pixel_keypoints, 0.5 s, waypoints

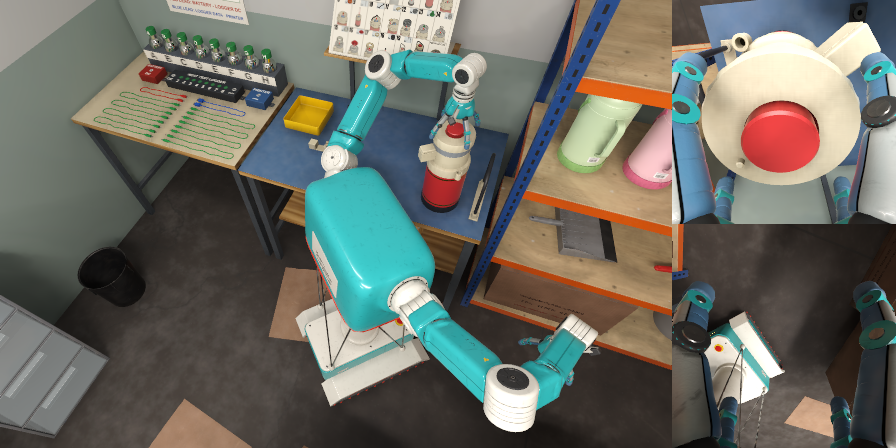R 575 379 1141, 7 58 81, -76 56 -33, 126, tips 0 -72 124, 72 0 123, 0 73 123, -73 0 123. L 368 -291 1282, 6 56 83, -95 28 -12, 126, tips 0 77 121, 77 0 121, 0 -77 121, -77 0 121. Base. Camera 2019, -6 -56 -82

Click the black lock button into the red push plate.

R722681500721677500690730500t500500500i501500499m500500500r499500499 L614281488588343483627319494t500490502i494500502m500510502r509500502 B500500500
